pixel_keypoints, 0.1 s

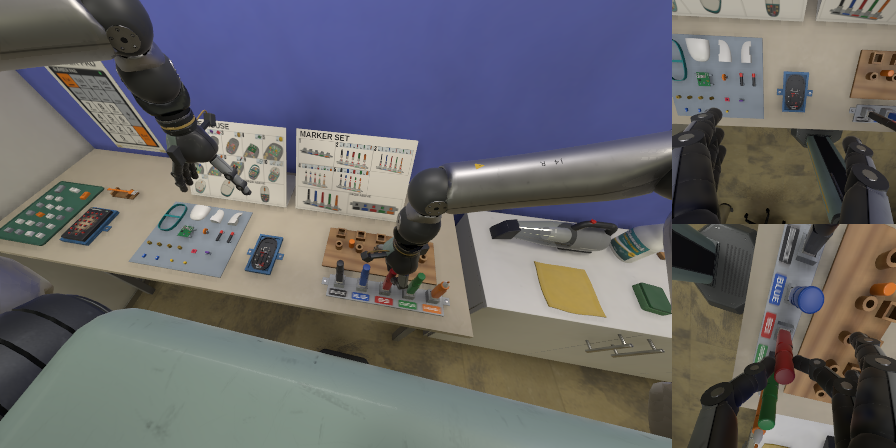R 153 133 604, 0 58 81, -19 -80 57, 16, tips 0 -17 145, 23 77 145, 0 16 146, -23 77 145. L -287 -94 535, 0 58 81, 98 17 -12, 126, tips 0 76 145, 23 -74 147, 0 -74 147, -23 -74 147. Base. Camera 708, 0 -58 -81

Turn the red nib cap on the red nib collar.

R566541504557584499552562506t500499500i500501500m500500500r500500500 L353374500 B500500500
